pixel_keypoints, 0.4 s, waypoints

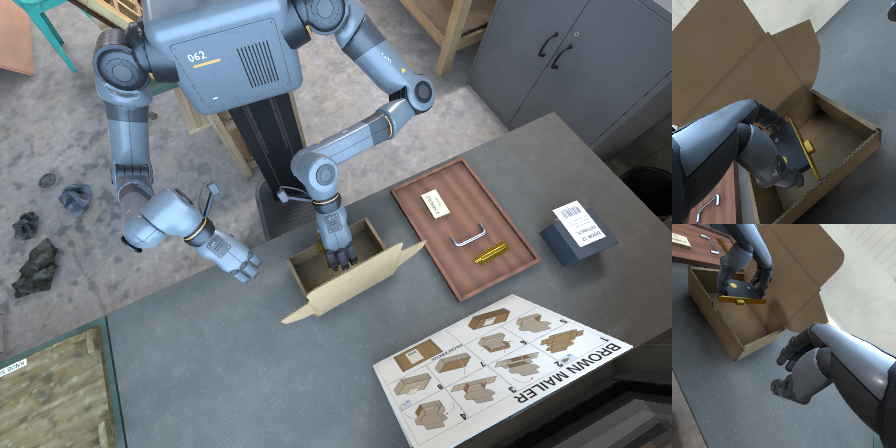R -215 90 762, 6 38 92, 79 55 -28, 23, tips 17 27 123, 25 67 125, 6 67 125, -14 67 121. L -7 61 794, 7 38 92, -32 -87 38, 74, tips 17 -4 124, 28 -95 127, 6 -95 125, -17 -94 121. Base. Camera 1690, -7 -38 -92

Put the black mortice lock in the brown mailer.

R392530501406548499416561502t500500500i500500500m500500500r500501500 L479546549481545538489587546t502462494i498517502m500514499r501508501 B500500501
